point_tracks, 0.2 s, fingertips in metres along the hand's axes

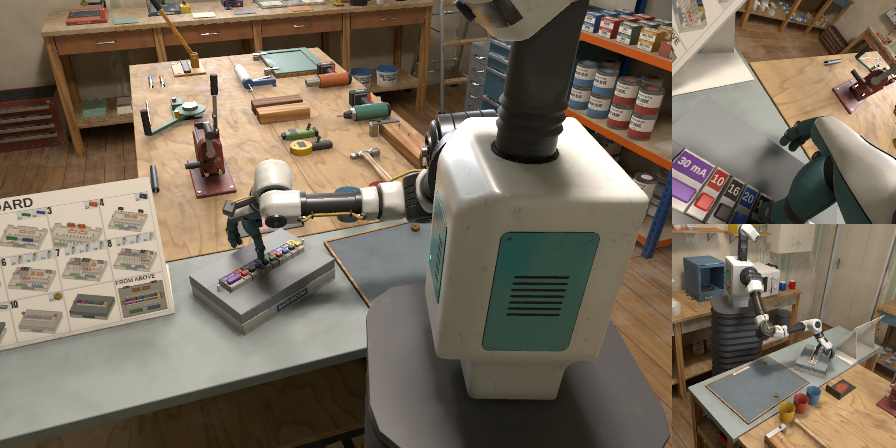R -202 54 1281, 5 86 50, -72 -32 62, 74, tips 15 2 125, 24 91 126, 7 92 125, -10 41 65, -21 39 60. Base. Camera 812, -1 -85 -53
0: (239.9, 200.5, 1.221)
1: (260.2, 253.8, 1.252)
2: (234.7, 239.7, 1.310)
3 thumb: (0.015, 0.002, 0.125)
4 index: (0.024, 0.091, 0.126)
5 middle: (0.007, 0.092, 0.125)
6 ring: (-0.010, 0.041, 0.065)
7 little: (-0.021, 0.039, 0.060)
base: (0.000, 0.000, 0.000)

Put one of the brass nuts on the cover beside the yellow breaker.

0: (238.4, 200.7, 1.226)
1: (260.3, 253.8, 1.251)
2: (235.2, 241.7, 1.312)
6 ring: (-0.010, 0.040, 0.066)
